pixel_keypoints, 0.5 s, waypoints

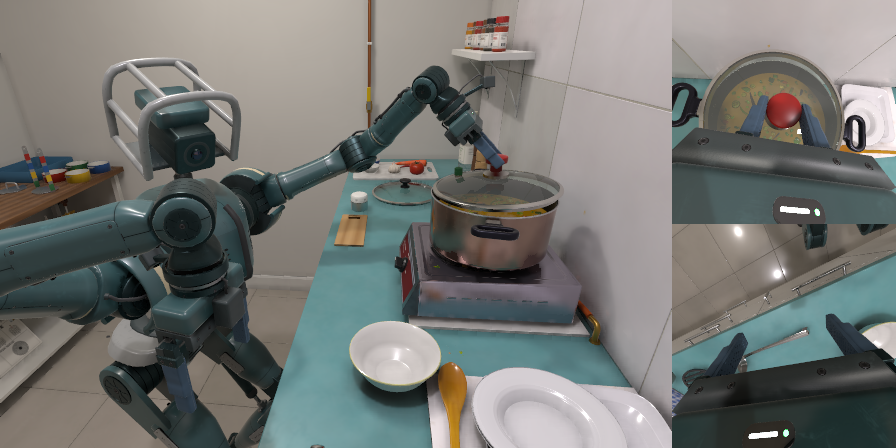R -152 178 504, 3 91 41, 32 -40 86, 110. L 340 -139 840, 69 72 7, -33 39 -86, 44. Base. Camera 1411, -3 -91 -41

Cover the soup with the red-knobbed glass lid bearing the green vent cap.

R363588500 L617340504655408509654398499 B500500500
